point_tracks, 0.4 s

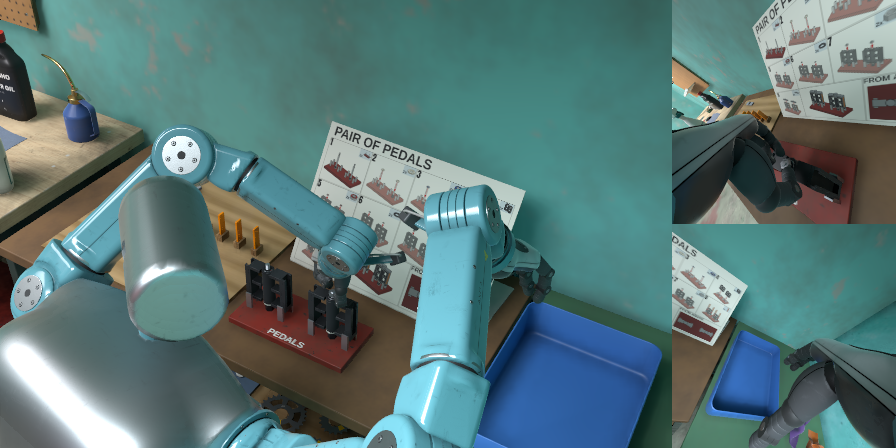R 213 108 1031, -1 80 60, 83 -33 45, 96, tips 15 -12 123, 21 106 124, 4 106 125. L -7 126 1404, 0 80 61, 39 56 -73, 10, tips 17 -29 106, 17 -65 108, 7 -44 74. Base. Camera 1067, 1 -80 -60
0: (512.8, 233.0, 0.958)
1: (465.4, 323.3, 1.005)
2: (531.3, 289.5, 1.057)
3: (0.015, -0.012, 0.123)
4: (0.021, 0.106, 0.124)
5: (0.004, 0.106, 0.125)
10: (331.4, 241.2, 1.332)
11: (334.6, 299.7, 1.393)
12: (328.1, 289.1, 1.415)
13: (0.017, -0.029, 0.106)
14: (0.017, -0.065, 0.108)
15: (0.007, -0.044, 0.074)
base: (0.000, 0.000, 0.000)

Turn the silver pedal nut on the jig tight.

0: (512.8, 232.7, 0.958)
1: (465.4, 323.1, 1.005)
2: (531.3, 289.2, 1.057)
10: (331.6, 242.2, 1.331)
11: (336.9, 299.5, 1.396)
12: (324.9, 291.0, 1.413)
14: (0.018, -0.066, 0.107)
15: (0.007, -0.044, 0.073)
